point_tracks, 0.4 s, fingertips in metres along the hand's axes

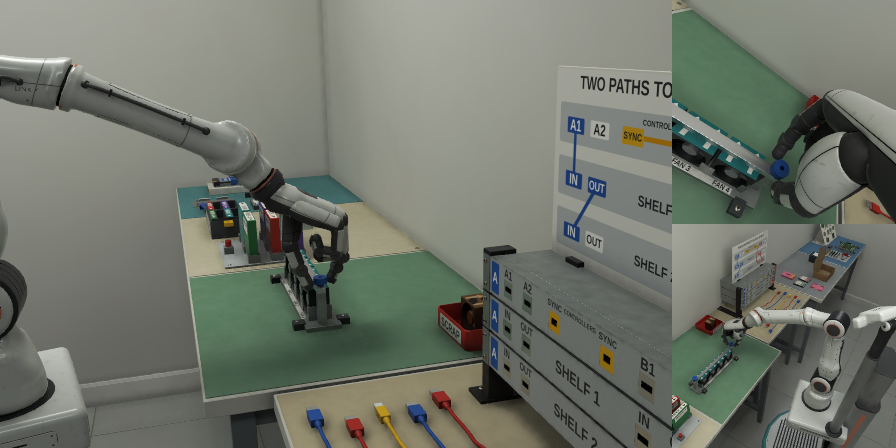R -30 97 1322, 8 96 27, 97 -14 21, 13, tips 13 42 176, 31 90 178, 9 62 100, -14 58 89, -30 57 80. Base. Camera 530, -4 -97 -25
0: (313.1, 212.8, 1.290)
1: (310.3, 276.9, 1.318)
2: (327.6, 274.2, 1.325)
3 thumb: (0.013, 0.042, 0.176)
4 index: (0.031, 0.090, 0.178)
5 middle: (0.009, 0.062, 0.100)
6 ring: (-0.014, 0.058, 0.089)
7 little: (-0.030, 0.057, 0.080)
base: (0.000, 0.000, 0.000)

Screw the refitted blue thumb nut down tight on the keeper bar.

0: (313.2, 212.9, 1.289)
1: (313.7, 276.5, 1.319)
2: (324.5, 274.8, 1.324)
3 thumb: (0.010, 0.059, 0.175)
4 index: (0.036, 0.073, 0.176)
5 middle: (0.009, 0.062, 0.099)
6 ring: (-0.014, 0.058, 0.090)
